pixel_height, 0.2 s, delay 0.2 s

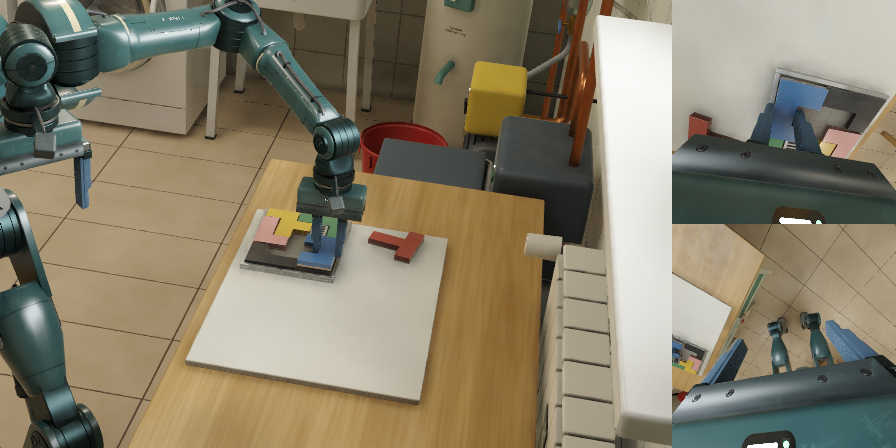R -321 745 1220, 0 100 0, -80 0 -60, 110. L 64 1032 1626, 0 100 0, -98 0 18, 28. Base. Camera 1083, 4 52 85, 100 -8 0

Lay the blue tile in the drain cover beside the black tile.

R037208337 L326252039500500500491 B500500500
